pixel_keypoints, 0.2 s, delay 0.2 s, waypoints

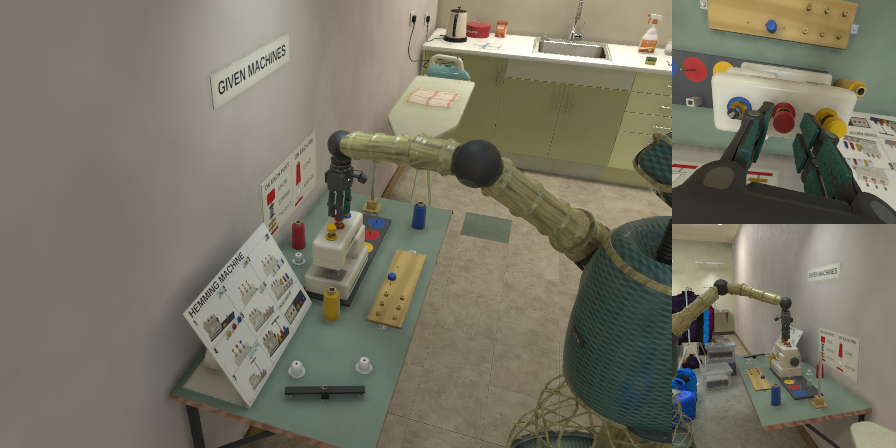R 11 -47 1767, -3 85 53, -48 46 -75, 38. Base. Camera 1933, 2 -84 -54

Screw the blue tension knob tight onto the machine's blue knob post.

R514419484513463487513476484 B500500500
